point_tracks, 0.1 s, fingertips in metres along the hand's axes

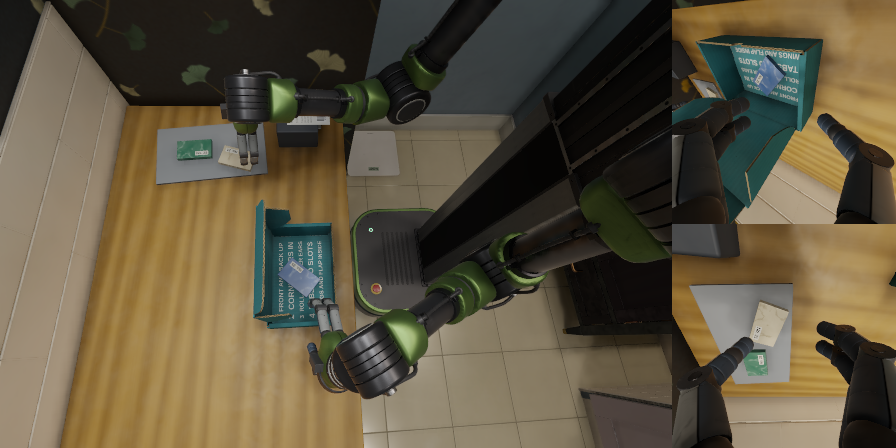R -217 -191 792, -21 39 90, 24 91 -34, 69, tips 0 -43 146, 12 43 147, -12 43 147. L -41 202 647, -35 -19 92, -14 98 15, 75, tips 0 47 145, 12 -45 146, -12 -45 146. Base. Camera 1675, 7 -33 -94
0: (243.0, 108.7, 0.685)
1: (242.2, 128.5, 0.808)
2: (247.6, 159.3, 0.777)
3 thumb: (0.000, -0.043, 0.146)
4 index: (0.012, 0.043, 0.147)
5 middle: (-0.012, 0.043, 0.147)
10: (336.0, 361.2, 0.537)
11: (311.4, 348.1, 0.654)
12: (317.5, 303.3, 0.640)
13 thumb: (0.000, 0.047, 0.145)
14 index: (0.012, -0.045, 0.146)
15 middle: (-0.012, -0.045, 0.146)
base: (0.000, 0.000, 0.000)

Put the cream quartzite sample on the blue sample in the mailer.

0: (240.0, 108.6, 0.699)
1: (239.6, 126.7, 0.822)
2: (237.0, 158.2, 0.787)
3 thumb: (0.000, -0.045, 0.146)
4 index: (0.012, 0.045, 0.147)
5 middle: (-0.012, 0.045, 0.147)
10: (336.4, 361.2, 0.537)
11: (311.6, 348.3, 0.654)
12: (317.8, 303.2, 0.640)
14 index: (0.012, -0.046, 0.146)
